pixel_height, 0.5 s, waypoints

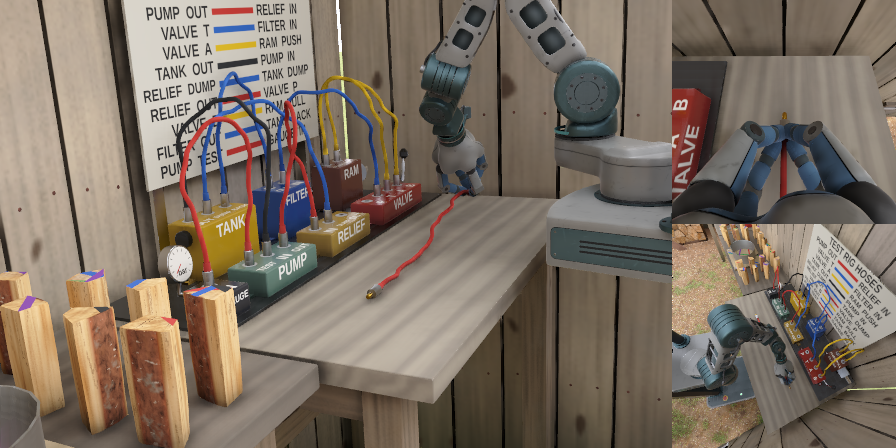R 271 375 1666, 29 79 55, 36 44 -82, 5, tips 0 -7 158, 10 0 159, 0 17 156, -16 0 156. Base. Camera 445, -2 26 97, 100 7 0

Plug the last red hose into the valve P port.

R443170108449513531495t500523486i464500473m500471481r529500480 B500500500
